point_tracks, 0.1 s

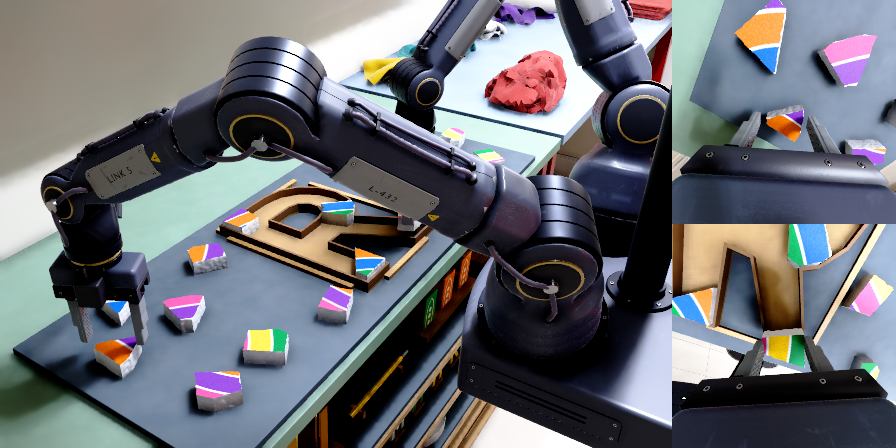R 125 -28 1196, 0 85 53, 12 -52 84, 56. L -303 148 948, 1 85 52, 100 4 -7, 67. Base. Camera 675, -1 -85 -52
0: (411.5, 143.4, 1.133)
1: (406.8, 218.4, 1.164)
2: (408.5, 196.0, 1.229)
10: (96.0, 259.1, 0.885)
11: (143.6, 333.3, 0.945)
12: (81.5, 330.3, 0.951)
base: (0.000, 0.000, 0.000)

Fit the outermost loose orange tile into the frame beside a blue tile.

0: (411.0, 146.6, 1.136)
1: (406.4, 220.8, 1.169)
2: (408.0, 199.4, 1.230)
10: (97.4, 262.3, 0.888)
11: (144.7, 336.1, 0.948)
12: (82.9, 333.1, 0.954)
